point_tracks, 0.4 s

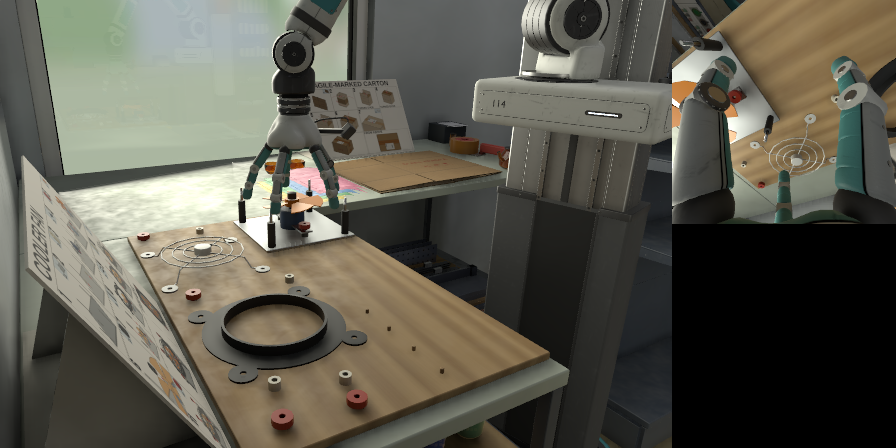R -76 -58 1005, -1 94 34, -81 19 -55, 158, tips 0 -90 147, 86 -28 147, 53 73 147, -53 73 147, -85 -28 147. Base. Camera 1243, 1 -94 -33
0: (293.3, 128.3, 0.965)
1: (333.0, 184.9, 1.054)
2: (252.0, 199.9, 0.956)
3: (0.000, -0.090, 0.147)
4: (0.086, -0.028, 0.147)
5: (0.053, 0.073, 0.147)
6: (-0.053, 0.073, 0.147)
7: (-0.085, -0.028, 0.147)
base: (0.000, 0.000, 0.000)

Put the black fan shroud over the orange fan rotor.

0: (289.6, 135.5, 0.913)
1: (328.0, 193.6, 1.010)
2: (248.5, 212.5, 0.896)
4: (0.085, -0.028, 0.147)
